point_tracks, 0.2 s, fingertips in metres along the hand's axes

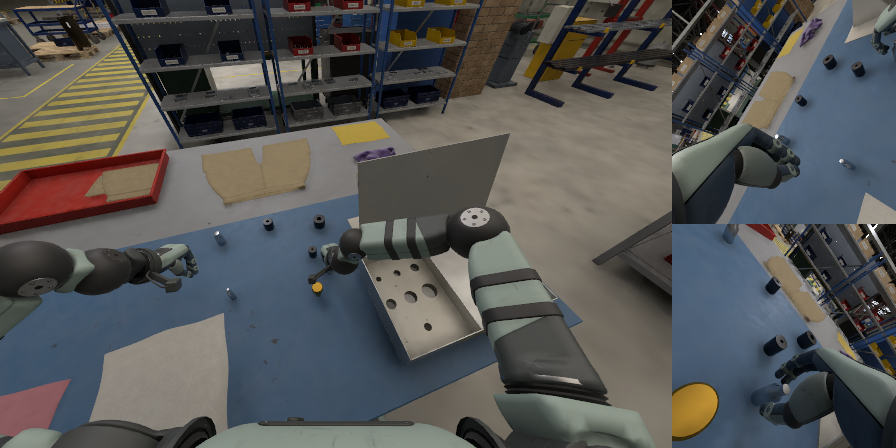R -24 133 728, 0 65 76, -32 -72 61, 33, tips 13 17 105, 20 62 105, 6 62 105, -8 34 55. L -350 115 539, 0 66 75, 1 75 -66, 0, tips 13 -35 105, 20 -41 105, 6 -42 105, -8 -35 51. Base. Head 0 49. Camera 684, 0 -66 -75
0: (326.8, 242.5, 0.637)
1: (330.1, 270.9, 0.712)
2: (325.3, 257.4, 0.744)
3 thumb: (0.013, 0.017, 0.105)
4 index: (0.020, 0.062, 0.105)
5 middle: (0.006, 0.062, 0.105)
6 ring: (-0.008, 0.034, 0.055)
10: (160.7, 241.0, 0.449)
11: (187.9, 274.6, 0.532)
12: (191.4, 267.2, 0.546)
13 thumb: (0.013, -0.035, 0.105)
14 index: (0.020, -0.041, 0.105)
15 middle: (0.006, -0.042, 0.105)
16 ring: (-0.008, -0.035, 0.051)
base: (0.000, 0.000, 0.000)
head: (0.001, 0.849)

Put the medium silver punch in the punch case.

0: (327.0, 243.9, 0.642)
1: (330.2, 272.0, 0.717)
2: (325.4, 258.5, 0.749)
5 middle: (0.006, 0.063, 0.105)
10: (160.6, 241.1, 0.449)
11: (187.9, 274.7, 0.532)
12: (191.4, 267.3, 0.545)
13 thumb: (0.013, -0.039, 0.103)
14 index: (0.020, -0.040, 0.105)
15 middle: (0.005, -0.039, 0.104)
16 ring: (-0.009, -0.035, 0.051)
